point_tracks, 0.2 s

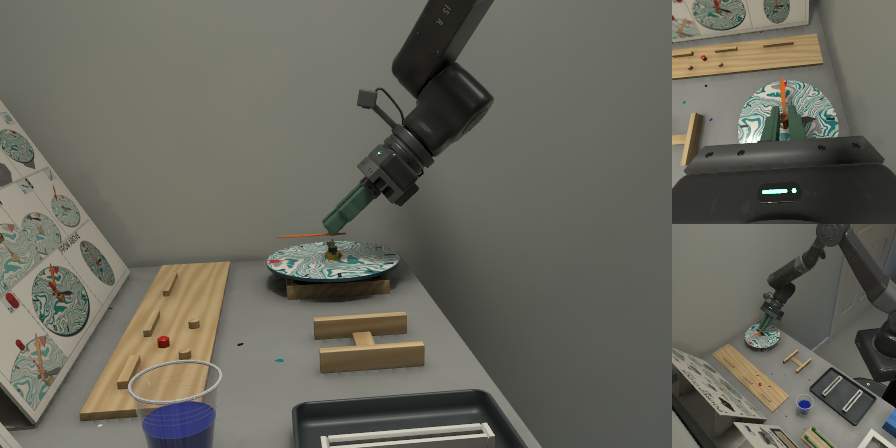R -4 -2 857, -72 69 9, -9 -23 97, 11. Camera 275, -3 -97 -23
0: (397.6, 158.5, 0.846)
1: (333.3, 224.3, 0.842)
2: (331.2, 219.0, 0.872)

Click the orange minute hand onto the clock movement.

0: (397.3, 162.0, 0.848)
1: (332.8, 226.6, 0.849)
2: (331.5, 223.2, 0.869)
